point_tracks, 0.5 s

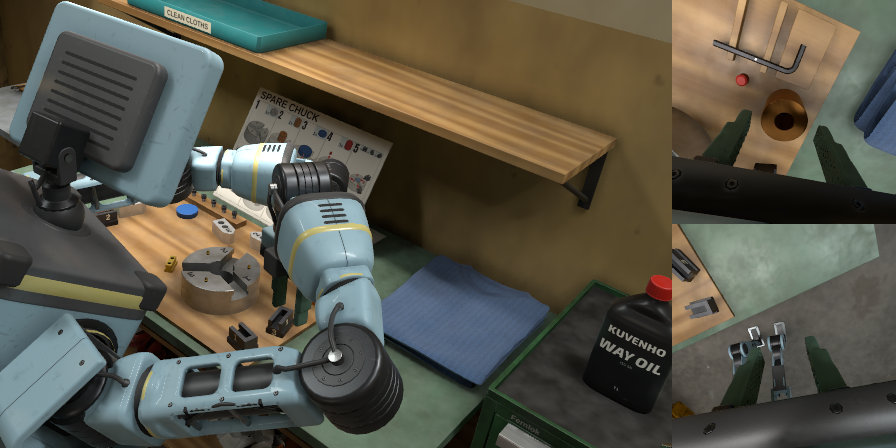R -71 128 1086, -11 86 50, 63 45 -63, 45. L -33 98 1455, -11 86 50, 85 34 -40, 68. Base. Camera 893, 11 -86 -50
0: (295.3, 240.2, 1.026)
1: (276.6, 295.9, 1.107)
2: (301.6, 318.1, 1.065)
10: (324.7, 220.6, 1.394)
11: (337.0, 278.9, 1.437)
12: (301.0, 263.1, 1.472)
base: (0.000, 0.000, 0.000)

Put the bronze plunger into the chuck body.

0: (295.3, 240.0, 1.027)
1: (276.6, 295.7, 1.107)
2: (301.6, 317.9, 1.066)
10: (324.3, 228.2, 1.403)
11: (336.1, 285.9, 1.446)
12: (300.4, 269.9, 1.481)
